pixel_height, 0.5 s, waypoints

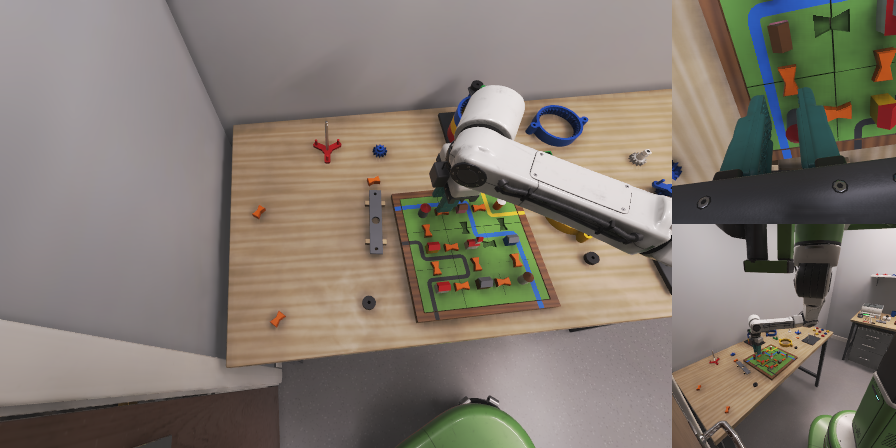R 214 582 325, 0 100 1, 10 1 -99, 24. Base. Head -30 65. Camera 645, 0 91 42, 100 0 0

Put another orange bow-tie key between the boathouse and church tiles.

R394169080500498500500 B500500500 E500499
